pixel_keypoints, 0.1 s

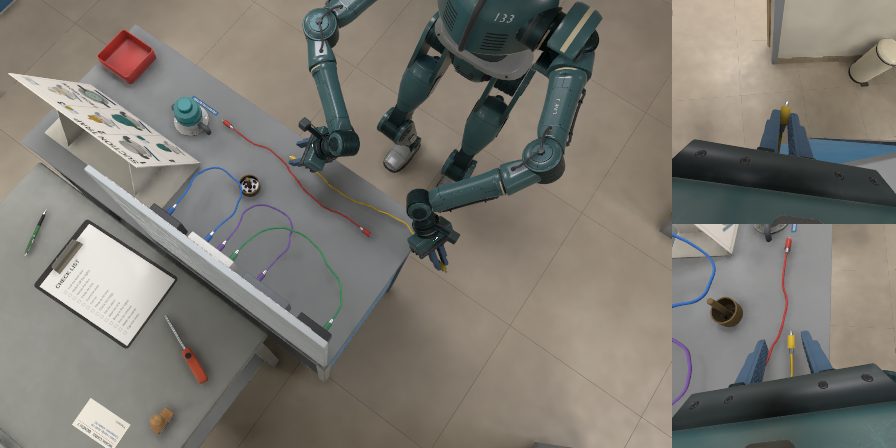R -104 -192 1625, -60 2 80, 34 -90 28, 47. L 275 102 1572, 35 72 60, -81 55 -18, 13. Base. Camera 2431, 2 -30 -95

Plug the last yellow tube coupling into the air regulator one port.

R497398496467421496476389496 L601518497609569497615562496
